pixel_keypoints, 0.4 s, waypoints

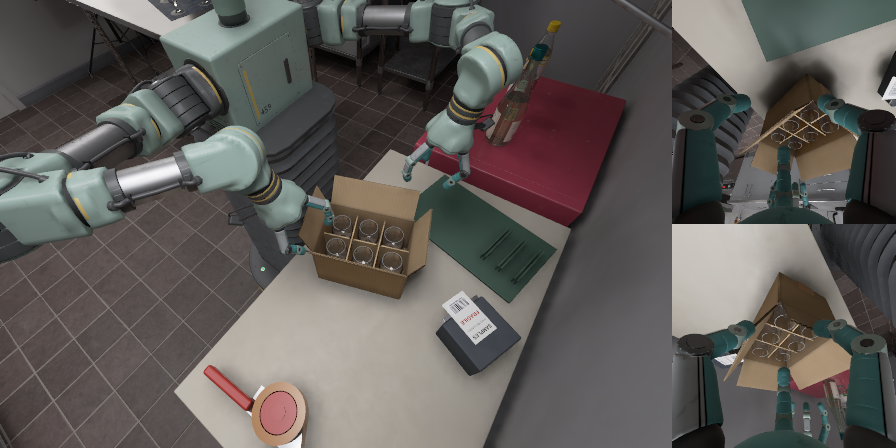R -60 11 628, 36 44 82, 25 -89 37, 75, tips 0 -45 146, 40 23 146, -39 23 146. L 204 -116 675, -16 55 82, 78 58 -23, 85, tips 0 50 146, 43 -25 147, -43 -25 146. Base. Camera 754, -6 -55 -83

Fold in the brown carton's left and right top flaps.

R439463499461540499476474501t500499500i500500500m500500500 L616395466607481465568429478t500500500i501500500m500500500 B500500500
